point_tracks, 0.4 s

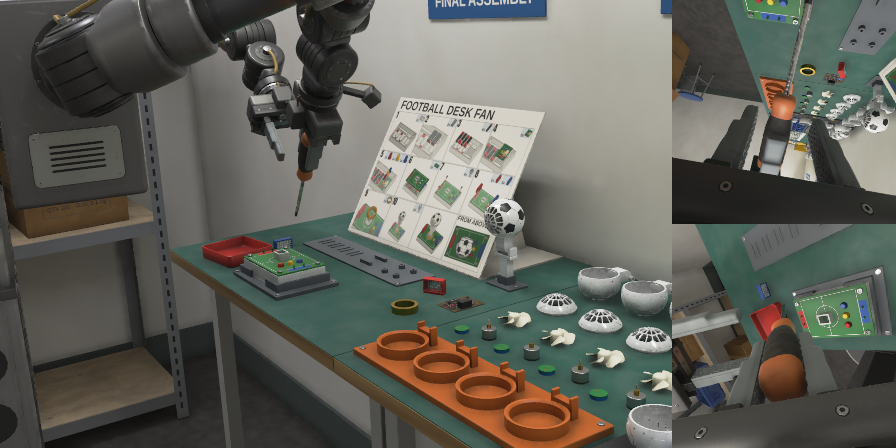R -46 -115 1411, -16 65 74, 33 75 -58, 29. L -69 -128 1470, 32 79 -53, 93 -15 34, 48. Base. Camera 469, -6 -97 -25
0: (317.6, 99.2, 1.322)
1: (302.8, 143.7, 1.425)
2: (312.0, 164.1, 1.397)
10: (275.6, 100.2, 1.533)
11: (313.6, 147.0, 1.482)
12: (276.4, 151.9, 1.459)
base: (0.000, 0.000, 0.000)

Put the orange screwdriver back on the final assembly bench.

0: (317.7, 99.1, 1.321)
1: (303.7, 145.1, 1.423)
2: (311.3, 162.3, 1.399)
10: (282.0, 116.1, 1.512)
11: (321.0, 163.8, 1.460)
12: (283.4, 169.1, 1.437)
